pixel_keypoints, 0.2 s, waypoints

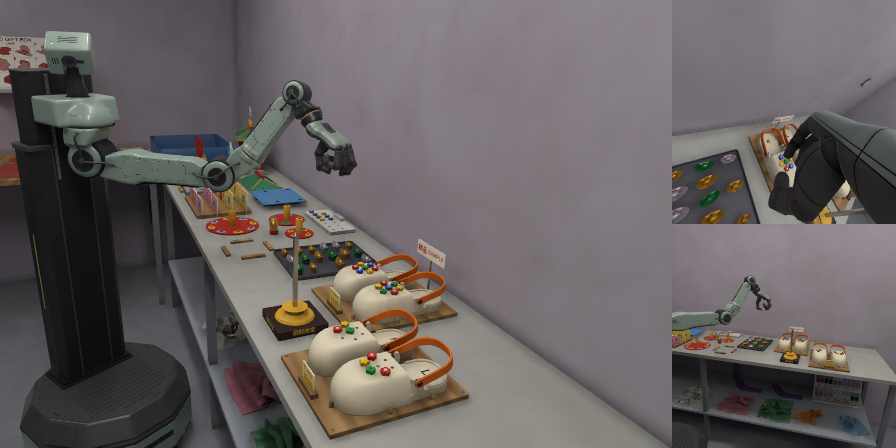R -5 -143 1531, -4 94 33, 87 20 -46, 13, tips 22 34 129, 23 79 131, 8 53 89, -13 49 80. Base. Camera 667, 4 -94 -33

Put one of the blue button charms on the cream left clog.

R499367500491425501503428499t500500500i500500499m500500500r500500500 B500500560
